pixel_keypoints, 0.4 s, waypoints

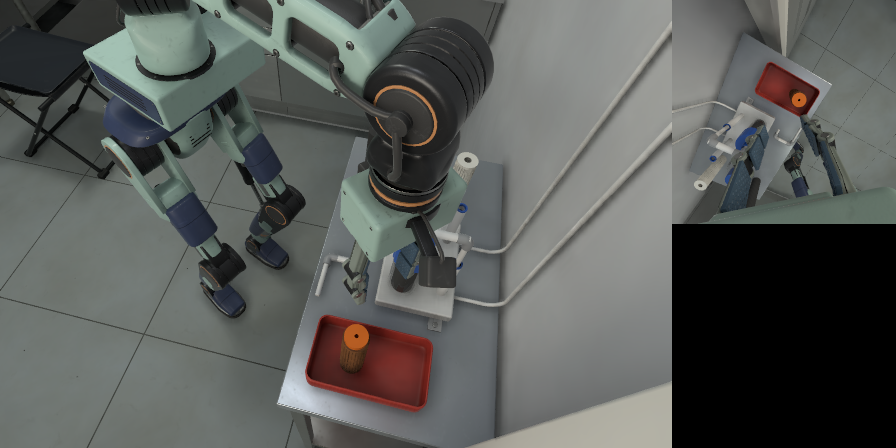R 57 63 510, -1 54 84, -86 41 -28, 58. Base. Camera 709, 2 -54 -84

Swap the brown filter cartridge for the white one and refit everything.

R616370661616445629572478634 B500500500
